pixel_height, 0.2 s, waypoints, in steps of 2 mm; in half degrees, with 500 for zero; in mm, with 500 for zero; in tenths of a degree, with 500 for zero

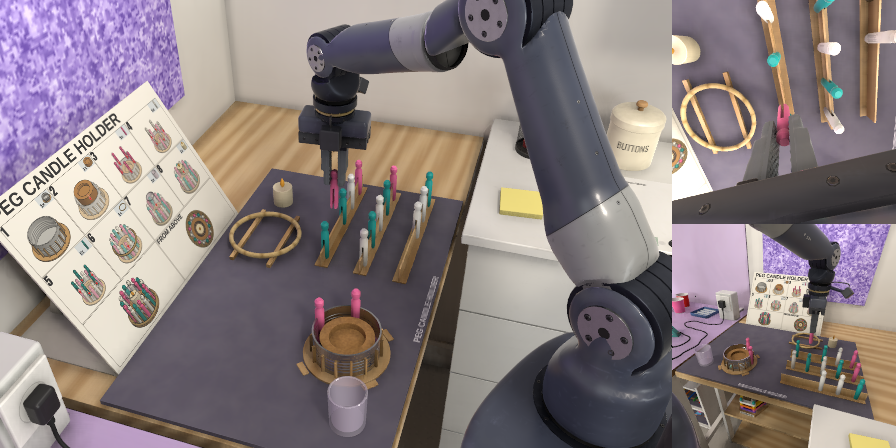R -6 615 947, -1 100 1, 98 1 -20, 13. Base. Camera 1567, 0 60 80, 100 1 0

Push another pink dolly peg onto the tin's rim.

R332178486500486499496 B500500500
